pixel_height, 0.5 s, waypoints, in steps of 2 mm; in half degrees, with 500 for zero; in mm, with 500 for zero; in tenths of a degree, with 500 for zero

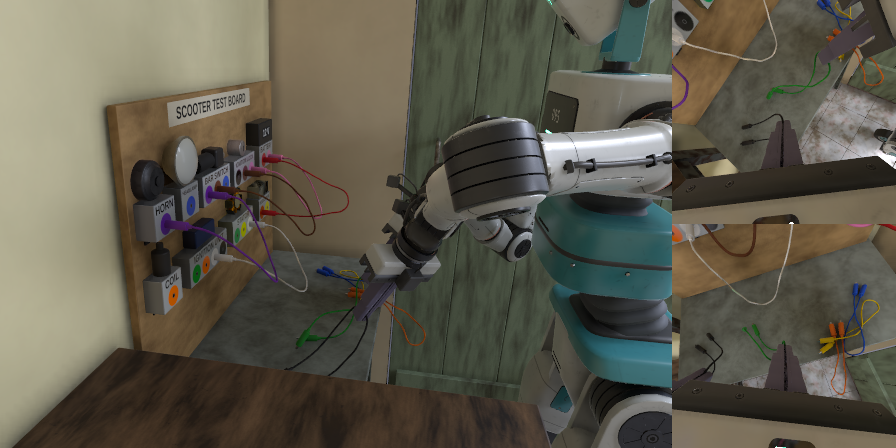R 87 452 974, -51 85 12, 52 20 83, 2. L 63 453 820, -40 85 33, 84 20 51, 1. Base. Camera 1320, 1 33 95, 100 -3 0

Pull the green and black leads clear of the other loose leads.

R390306389498501480498 L388344388498500486499 B500500500
